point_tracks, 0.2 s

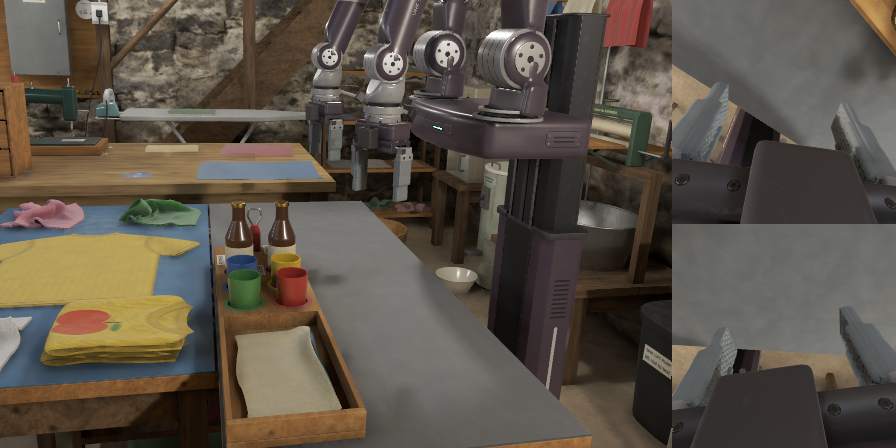R -28 -175 1511, -3 96 28, -46 -26 85, 94. L 79 -65 1143, -3 96 28, -66 -23 71, 94. Base. Camera 486, 3 -96 -28
0: (324.8, 100.8, 1.478)
1: (334.3, 154.9, 1.463)
2: (313.5, 147.2, 1.560)
10: (381.5, 122.0, 1.109)
11: (356.8, 182.0, 1.184)
12: (401.0, 193.8, 1.102)
base: (0.000, 0.000, 0.000)

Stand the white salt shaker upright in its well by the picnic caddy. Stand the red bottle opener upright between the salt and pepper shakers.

done
